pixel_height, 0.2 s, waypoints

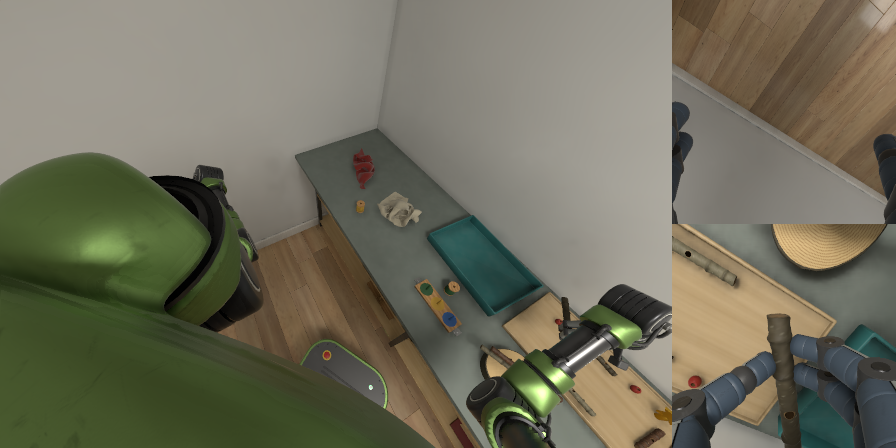R 665 704 90, -4 100 2, -90 -4 42, 9, tips 0 -14 144, 12 12 146, -12 12 146. L -486 783 525, 0 100 0, -53 0 -85, 126, tips 0 75 145, 12 -74 147, -12 -74 147. Base. Camera 876, 0 83 56, 100 0 0

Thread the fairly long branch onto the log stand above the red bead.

R565331173500500500491t500513494i500489496m500490495 L220225093500500500500 B495490500
